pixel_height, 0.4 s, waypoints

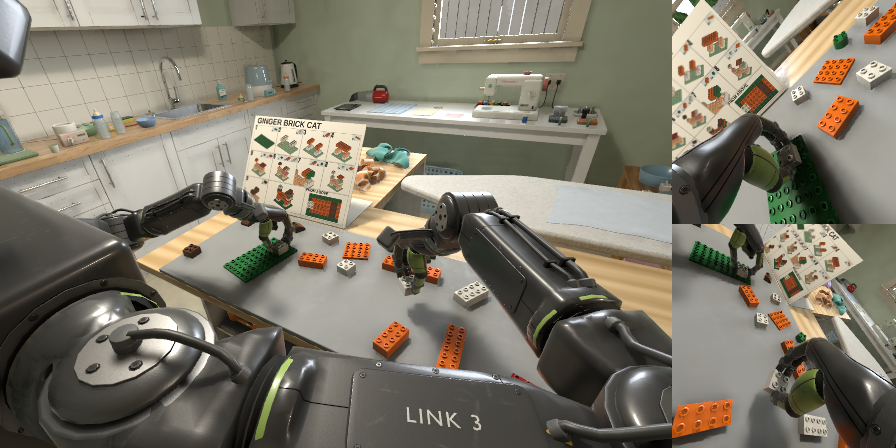R 116 409 475, -1 100 3, -24 -3 97, 25, tips 15 24 124, 24 64 125, 7 65 125, -10 43 56, -22 41 51. L -173 454 683, 1 100 4, -64 4 -76, 26, tips 14 -28 123, 23 -69 125, 6 -70 124, -10 -43 56, -22 -41 51. Base. Camera 490, -3 51 86, 100 6 0

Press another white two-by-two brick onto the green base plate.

R367271077500486500485t505539484i496479492m499480491r500500500l501499501 L277243039499500501520t500513500i500490500m500490500r500501503l500502502 B500500500
